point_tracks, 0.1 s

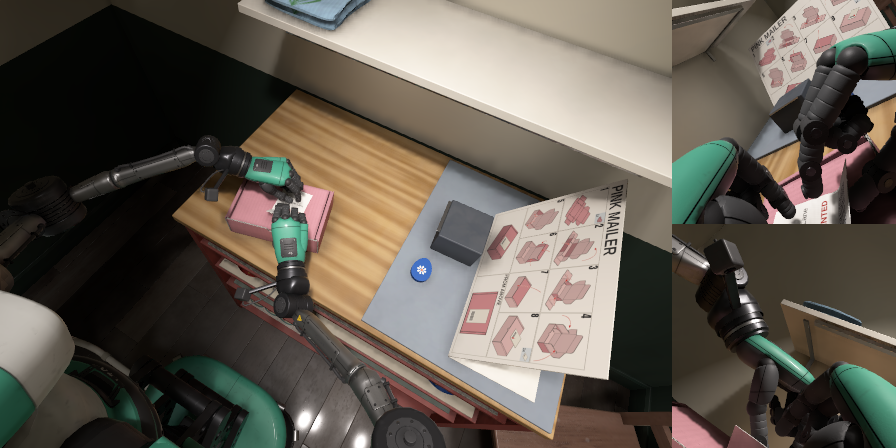R -126 -23 797, -13 -51 85, -1 -86 -52, 10, tips 15 29 124, 15 64 125, 7 44 74, -10 40 66, -22 39 60. L -106 -62 838, 37 48 79, -93 12 36, 1, tips 15 -35 125, 16 -58 125, 6 -44 74, -10 -41 66, -22 -39 59. Base. Camera 1640, 6 -50 -87
0: (280.8, 241.9, 0.695)
1: (281.5, 218.8, 0.805)
2: (280.4, 207.7, 0.789)
3: (0.015, 0.029, 0.124)
4: (0.015, 0.064, 0.125)
5: (0.007, 0.044, 0.074)
6: (-0.010, 0.040, 0.066)
7: (-0.022, 0.039, 0.060)
10: (266.1, 167.8, 0.743)
11: (288.3, 198.3, 0.842)
12: (295.7, 197.0, 0.835)
13: (0.015, -0.035, 0.125)
14: (0.016, -0.058, 0.125)
15: (0.006, -0.044, 0.074)
16: (-0.010, -0.041, 0.066)
17: (-0.022, -0.039, 0.059)
base: (0.000, 0.000, 0.000)

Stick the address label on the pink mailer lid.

0: (281.3, 241.1, 0.697)
1: (281.9, 218.3, 0.807)
2: (280.8, 207.2, 0.792)
3: (0.014, 0.029, 0.124)
4: (0.016, 0.063, 0.125)
5: (0.006, 0.043, 0.074)
6: (-0.010, 0.040, 0.065)
7: (-0.021, 0.039, 0.060)
10: (266.8, 170.6, 0.753)
11: (284.4, 201.3, 0.856)
12: (299.3, 198.8, 0.841)
13: (0.015, -0.014, 0.127)
14: (0.016, -0.058, 0.126)
15: (0.006, -0.043, 0.074)
16: (-0.010, -0.040, 0.066)
17: (-0.021, -0.039, 0.060)
